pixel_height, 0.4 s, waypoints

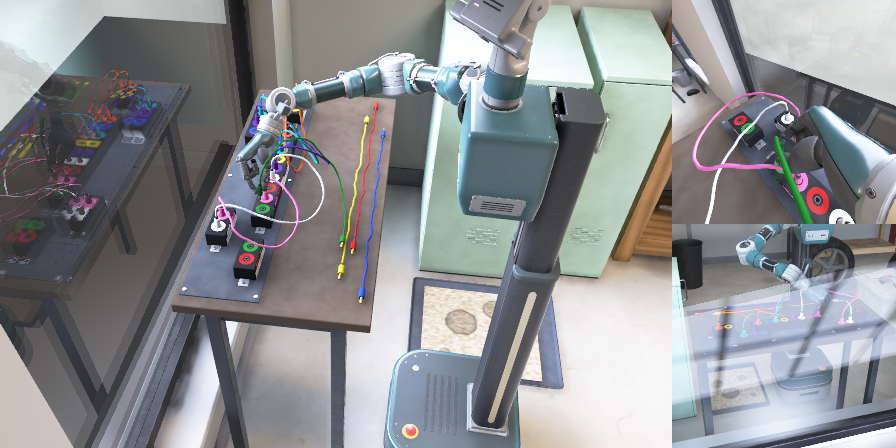R -187 1008 1199, 22 76 -61, -94 0 -35, 1, tips 14 36 124, 18 59 126, 7 45 63, -10 43 56, -22 42 51. Base. Camera 1120, 0 69 73, 100 0 0

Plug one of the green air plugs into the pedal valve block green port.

R259193090500500500499t502513496i500485495m500500500r500500500l500500500 B500500500
